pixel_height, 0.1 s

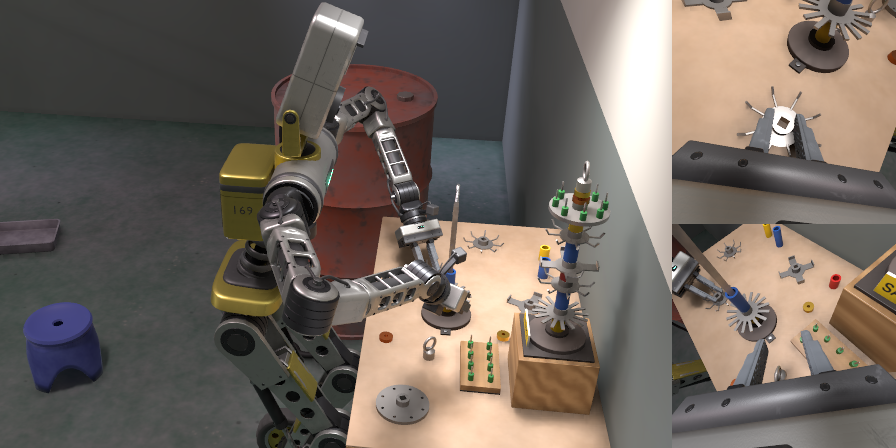R 262 1048 1420, 44 69 58, 79 1 -61, 45. L 251 1184 1749, 28 68 -68, -92 0 -38, 26. Base. Camera 1205, 0 52 86, 100 -1 0

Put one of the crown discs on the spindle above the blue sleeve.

R453301157 L429261042500500500474 B500500500
